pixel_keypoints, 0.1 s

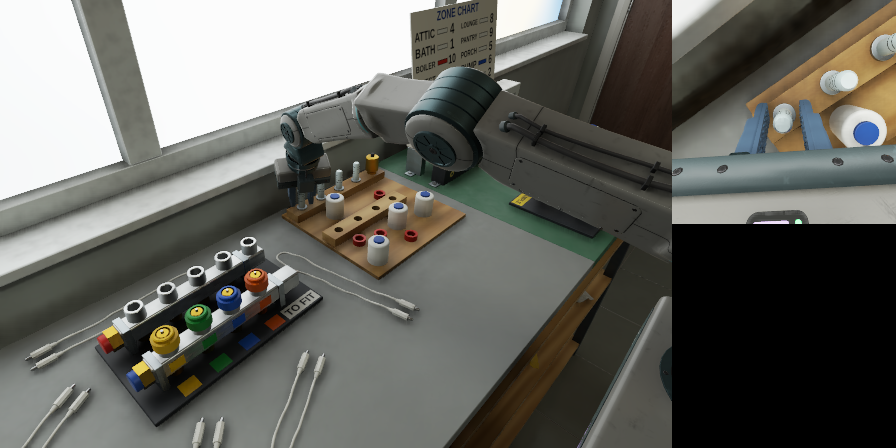R -78 -57 978, -9 57 82, 97 -15 20, 30. Base. Camera 571, 0 -82 -58

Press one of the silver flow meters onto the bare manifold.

R466408500 B500500500
